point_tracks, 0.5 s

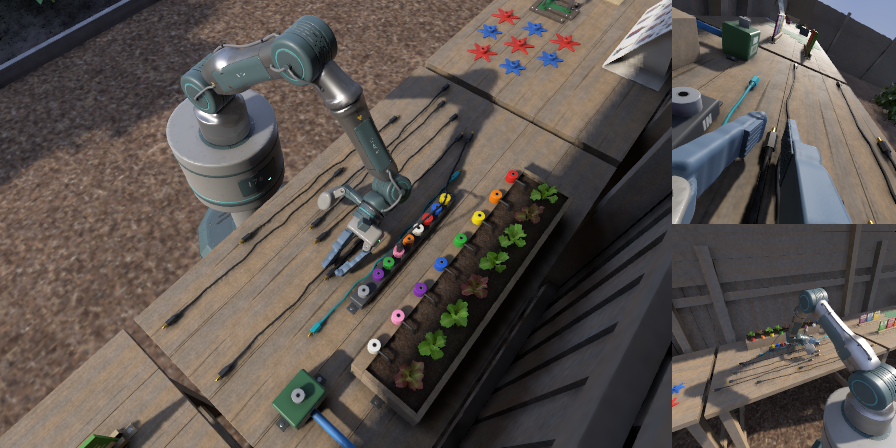R -17 102 1045, -62 78 2, -75 -60 27, 23. Base. Camera 987, -1 -51 -86
0: (358.4, 226.2, 1.043)
1: (334.8, 269.5, 1.039)
2: (321.9, 258.6, 1.051)
base: (0.000, 0.000, 0.000)

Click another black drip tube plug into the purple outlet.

0: (359.8, 229.2, 1.049)
1: (336.4, 272.2, 1.045)
2: (323.5, 261.4, 1.057)
